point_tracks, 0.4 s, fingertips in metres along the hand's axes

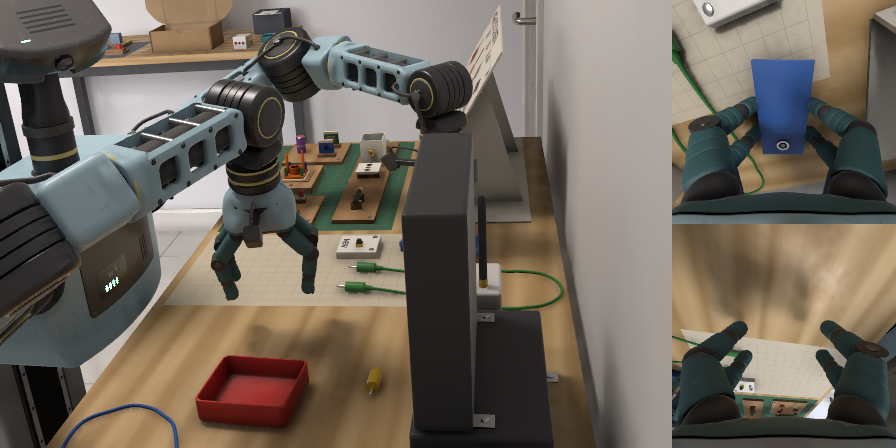R -80 65 1014, 8 84 54, -100 8 2, 75, tips 19 -46 131, 19 46 131, -19 46 131, -19 -46 131. L 158 21 1205, 9 92 39, 47 -38 80, 45, tips 19 30 130, 19 -32 131, -19 -32 131, -19 30 131. Base. Camera 517, -9 -92 -39
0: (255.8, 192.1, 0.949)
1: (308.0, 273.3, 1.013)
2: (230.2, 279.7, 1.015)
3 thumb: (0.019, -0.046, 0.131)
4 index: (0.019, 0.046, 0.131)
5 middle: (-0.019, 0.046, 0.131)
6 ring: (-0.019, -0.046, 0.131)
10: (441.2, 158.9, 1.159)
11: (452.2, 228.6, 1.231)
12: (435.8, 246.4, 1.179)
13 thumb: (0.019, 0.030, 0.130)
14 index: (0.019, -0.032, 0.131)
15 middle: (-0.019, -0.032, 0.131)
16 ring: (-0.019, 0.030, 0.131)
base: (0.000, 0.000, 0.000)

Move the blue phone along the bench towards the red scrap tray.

0: (255.7, 192.1, 0.949)
1: (308.0, 273.3, 1.013)
2: (230.0, 279.7, 1.015)
4 index: (0.019, 0.047, 0.131)
5 middle: (-0.019, 0.047, 0.131)
6 ring: (-0.019, -0.047, 0.131)
10: (426.1, 137.8, 1.141)
11: (438.7, 211.8, 1.206)
12: (422.7, 224.9, 1.168)
13 thumb: (0.019, -0.007, 0.112)
14 index: (0.019, 0.023, 0.096)
15 middle: (-0.019, 0.023, 0.097)
16 ring: (-0.019, -0.023, 0.097)
